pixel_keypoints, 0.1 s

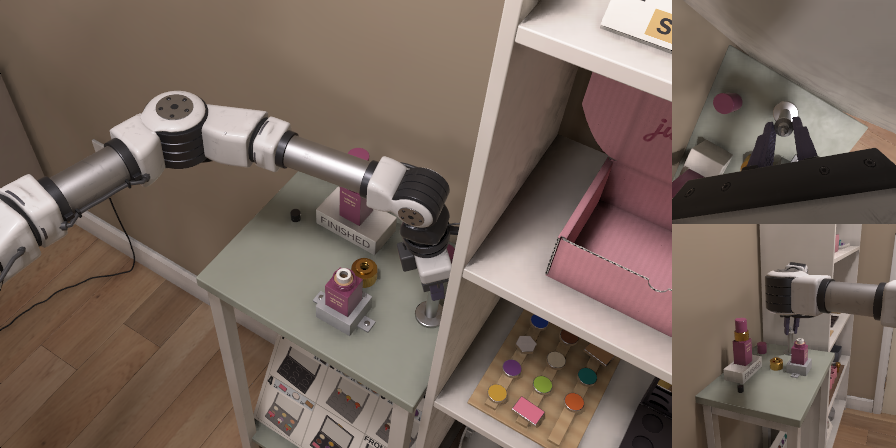R 157 96 1217, 19 59 78, 16 77 -62, 24. Camera 1095, 0 -63 -77

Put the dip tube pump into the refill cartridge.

R591509485596561485601591488
